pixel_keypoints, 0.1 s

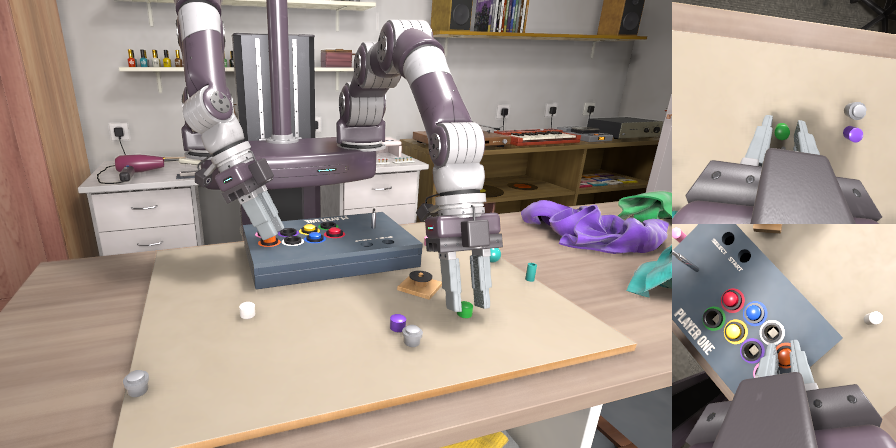R -114 8 754, 44 88 19, -27 33 -90, 20. L 189 110 615, 7 100 -1, -98 7 -20, 33. Base. Camera 353, 0 -94 -34

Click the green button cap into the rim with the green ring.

R402416502437505491432511515 L624489500623614505636612495 B500500500
